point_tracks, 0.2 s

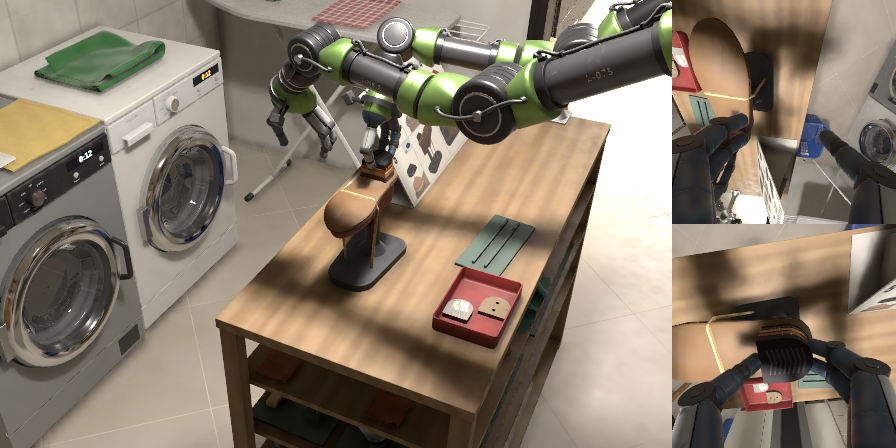R 87 -137 1560, 1 82 57, 49 -50 71, 47, tips 0 -31 144, 12 33 146, -12 33 146. L -62 -158 1498, 16 70 69, -89 -21 42, 78, tips 0 48 146, 12 -47 147, -12 -47 147. Base. Camera 1019, -1 -82 -57
0: (378.8, 102.5, 1.491)
1: (370.2, 163.3, 1.536)
2: (385.0, 148.9, 1.584)
3: (0.000, -0.031, 0.144)
4: (0.012, 0.033, 0.146)
5: (-0.012, 0.033, 0.146)
10: (291.0, 92.1, 1.415)
11: (282.1, 138.4, 1.518)
12: (325.3, 146.5, 1.478)
13: (0.000, 0.048, 0.146)
14: (0.012, -0.047, 0.147)
15: (-0.012, -0.047, 0.147)
base: (0.000, 0.000, 0.000)

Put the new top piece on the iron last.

0: (379.3, 101.9, 1.490)
1: (370.5, 162.9, 1.535)
2: (385.4, 148.4, 1.583)
3: (0.000, -0.033, 0.144)
4: (0.012, 0.035, 0.146)
5: (-0.012, 0.035, 0.146)
10: (291.1, 91.9, 1.414)
11: (282.0, 138.2, 1.518)
12: (325.5, 146.4, 1.477)
